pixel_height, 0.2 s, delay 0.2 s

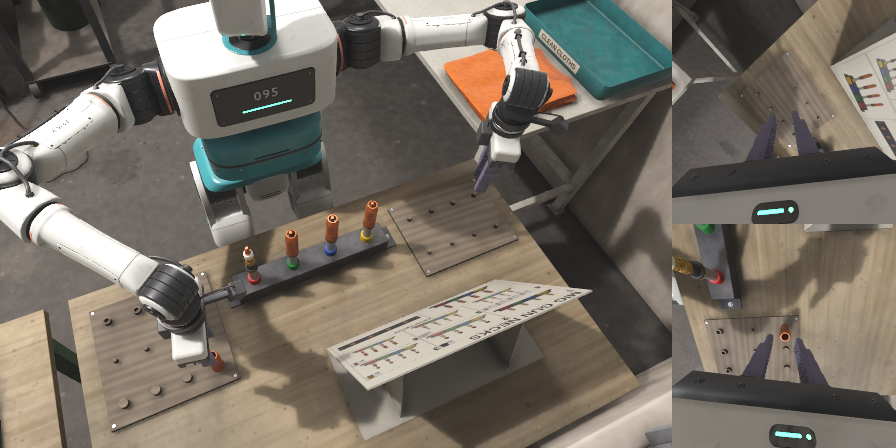R -207 871 262, 0 100 1, 22 1 -98, 40. L 340 823 620, 0 100 0, -13 0 -99, 29. Base. Camera 991, 3 85 52, 100 -3 0

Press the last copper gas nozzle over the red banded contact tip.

R207349107500485500500 L480178168 B500500500
